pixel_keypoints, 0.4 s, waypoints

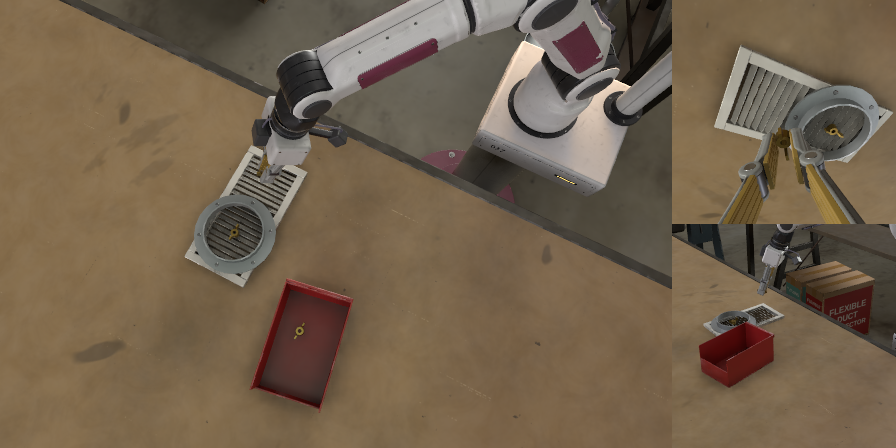R -131 -102 912, -33 33 88, 17 94 -29, 15. Camera 985, 1 -26 -97

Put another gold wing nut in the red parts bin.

R471506439449542435453556439
